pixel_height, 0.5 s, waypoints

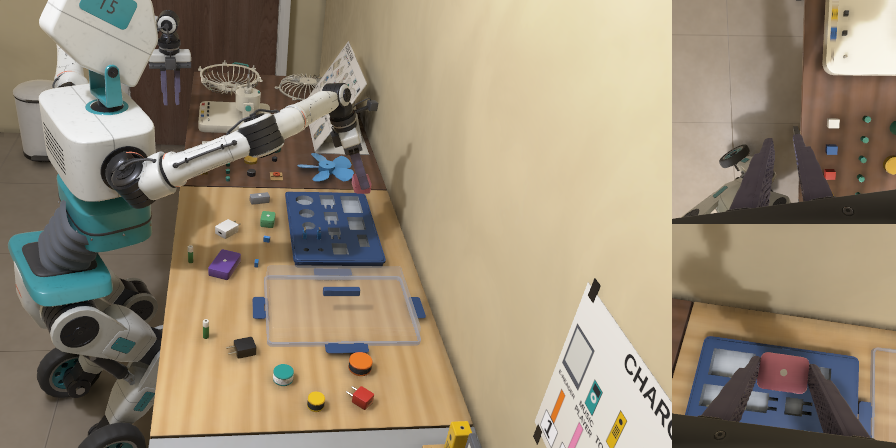R 164 910 1640, 38 93 5, 13 0 -99, 63. L -449 930 2081, 0 100 1, 96 0 28, 26. Base. Camera 1091, 5 55 84, 100 -10 0

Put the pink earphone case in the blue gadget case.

R357200102500500500489 L170099162 B500500500
